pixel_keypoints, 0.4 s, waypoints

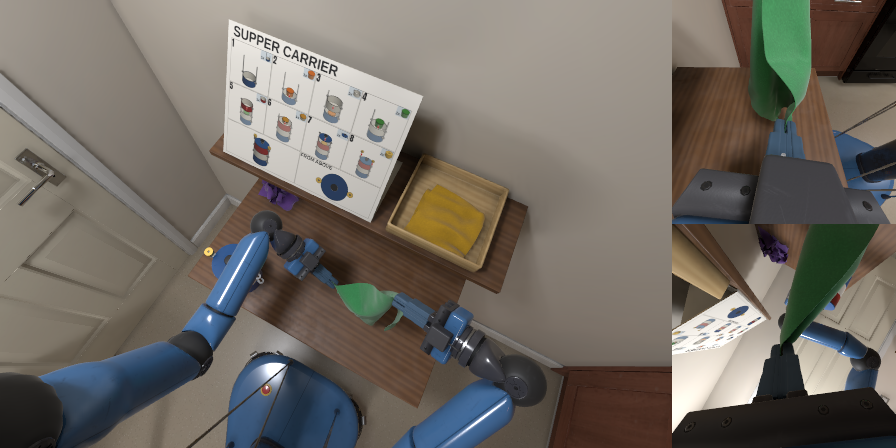R 128 151 638, -72 -43 54, -32 90 28, 2. L -12 151 851, 69 65 32, -61 76 -24, 2. Base. Camera 1037, 2 -40 -92

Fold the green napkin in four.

R626671514573605518568622520 L456541457488583484494568483 B500500500
